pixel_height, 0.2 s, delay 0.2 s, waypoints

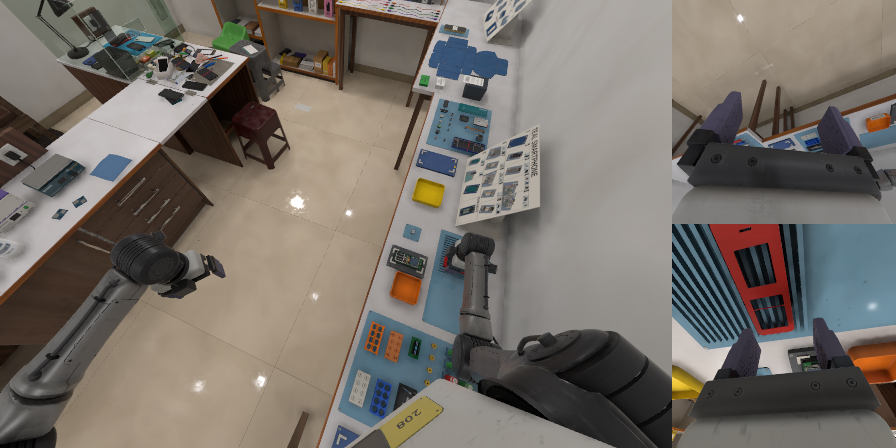R 445 836 257, 0 100 0, -37 0 -93, 66. L -340 561 125, 0 100 0, 88 0 48, 94. Base. Camera 889, 0 89 45, 100 0 0

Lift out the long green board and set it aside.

R425258050499500500485 L198279328
